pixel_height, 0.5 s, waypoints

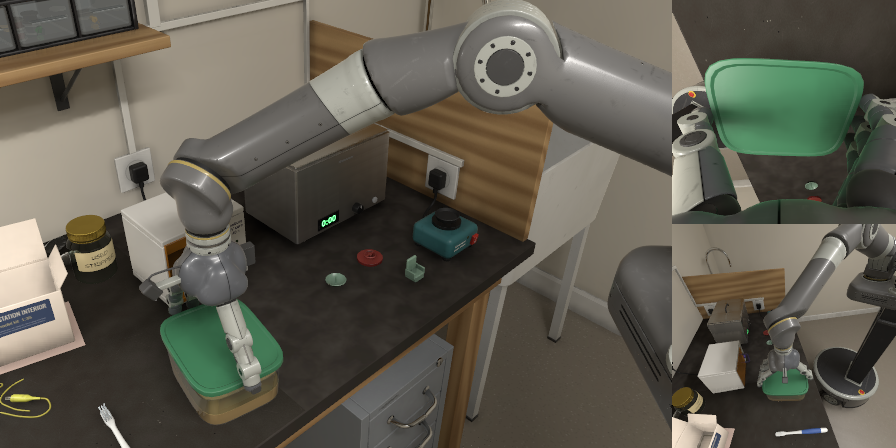R -166 671 703, 0 100 0, -56 0 83, 152, tips 0 -106 168, 30 103 170, 0 103 170, -30 103 170. Camera 753, 1 55 84, 100 -2 0

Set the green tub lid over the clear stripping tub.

R219341075499501500500t500513507i500494503m500493504r500494503
